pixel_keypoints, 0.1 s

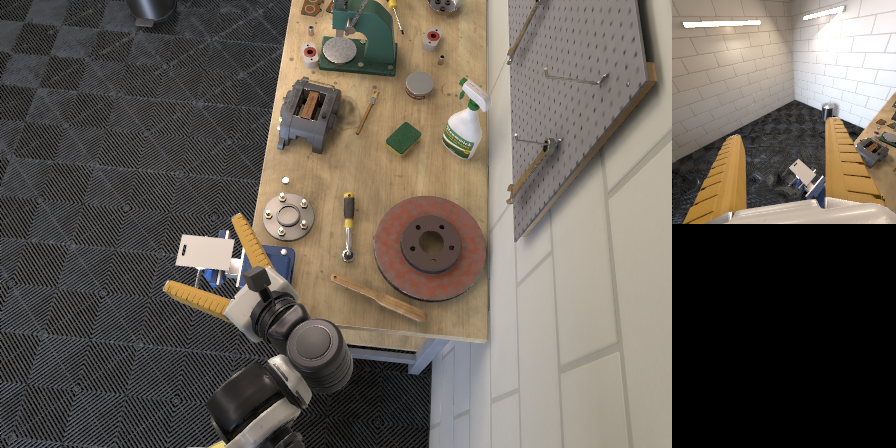R -196 43 848, -68 -46 57, 67 -71 23, 111. Camera 2350, 1 -40 -92

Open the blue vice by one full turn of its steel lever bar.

R410572547340578559395478553
